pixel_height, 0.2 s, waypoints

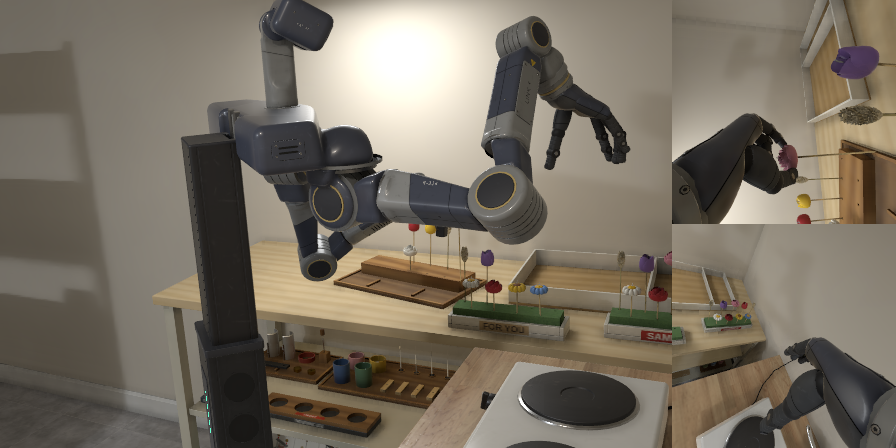R 408 249 1280, 1 100 1, 98 -1 22, 96, tips 15 -12 123, 21 106 124, 4 106 125, -13 107 122, -28 104 102. L 287 509 1890, 3 65 76, -98 18 -11, 21, tips 15 -23 124, 15 -72 125, 7 -44 63, -10 -42 57, -22 -41 51. Base. Camera 743, -2 25 97, 100 7 0

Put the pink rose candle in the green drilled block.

R580158495 L478223234499503500485t501488497i501512498m500500500r500500500l501501500 B500500500
